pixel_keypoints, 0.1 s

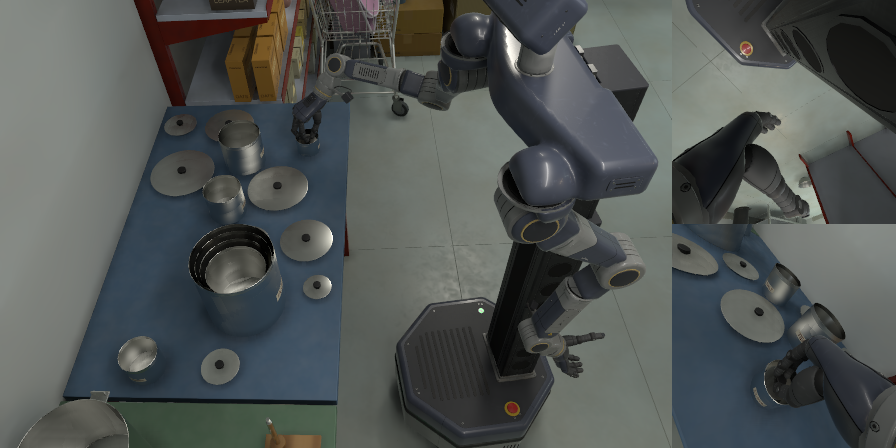R -87 -272 1759, -2 68 74, -88 34 -34, 9, tips 15 34 125, 24 56 126, 6 61 125, -10 43 56, -22 42 51. L 668 329 1497, 99 -1 17, 12 -65 -75, 96, tips 15 21 118, 21 -115 119, 4 -115 120, -13 -116 117, -28 -113 96. Base. Camera 2051, -7 -64 -77

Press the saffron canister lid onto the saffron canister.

R471320501474367500468370502t500508498i499495498m500496498r500499500l500500500 L708687500760668500740700500t500500500m500499501r500500500 B500500500
